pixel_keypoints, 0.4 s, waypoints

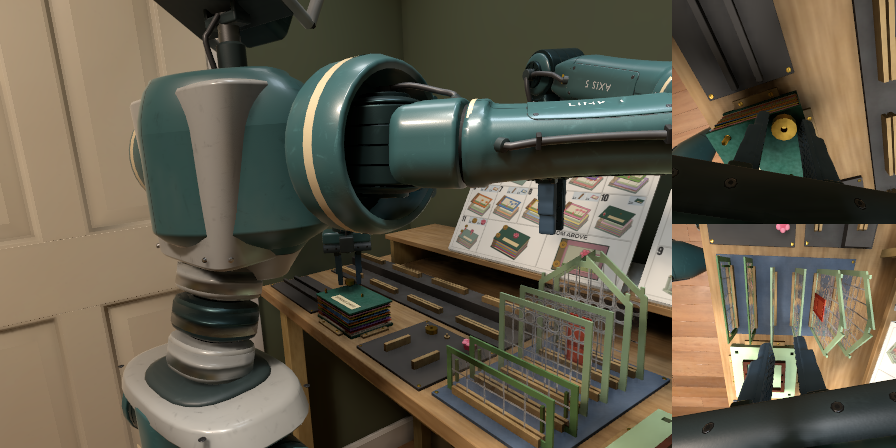R 312 0 627, 8 98 20, 70 -20 69, 22. L 33 131 1037, 8 98 20, 100 -7 -4, 32. Base. Camera 409, -7 -98 -20

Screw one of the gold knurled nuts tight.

R715373500 L509508500516579505509581495 B500500500
